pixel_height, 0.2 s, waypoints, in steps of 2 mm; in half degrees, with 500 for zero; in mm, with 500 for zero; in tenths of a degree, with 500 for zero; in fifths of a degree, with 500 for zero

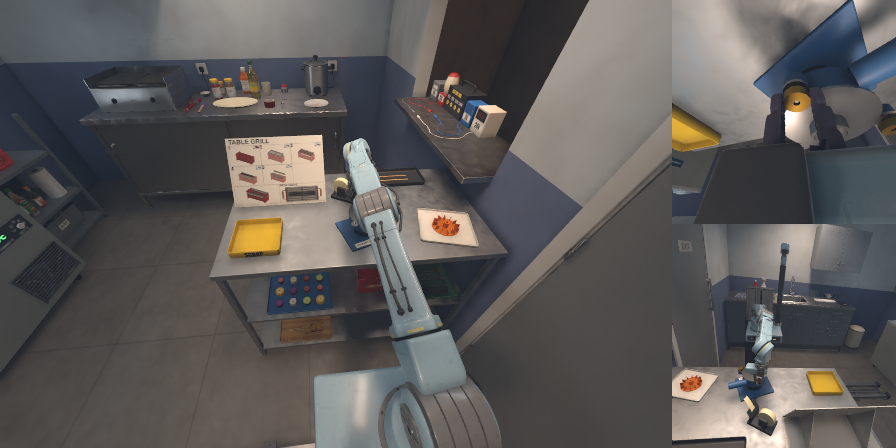R 72 597 772, -1 100 1, 100 1 -6, 25. Base. Head -6 44. Camera 1581, 0 70 72, 100 0 0

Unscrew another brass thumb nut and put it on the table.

R353196492500448499490 B500500500
